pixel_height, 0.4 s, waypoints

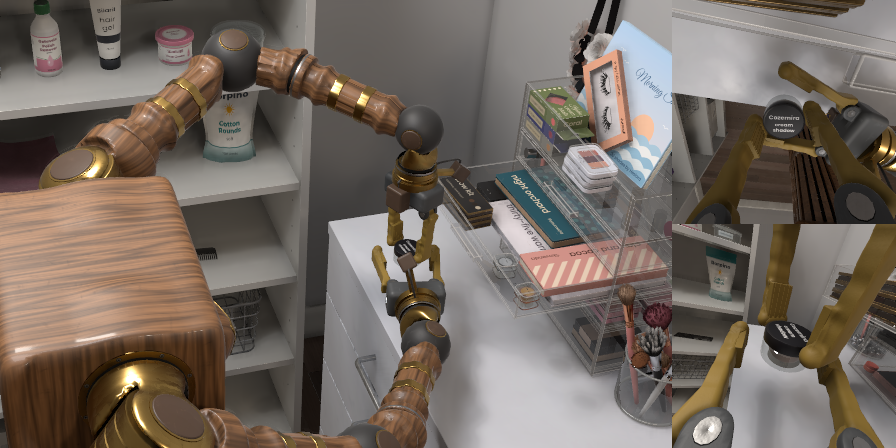R 160 1084 1421, -9 0 100, 100 0 9, 75. L 161 1051 1412, 1 100 0, 68 -1 -74, 43. Camera 1180, 3 58 81, 100 -4 0

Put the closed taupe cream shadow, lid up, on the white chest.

R408278091 L407242128500500500491
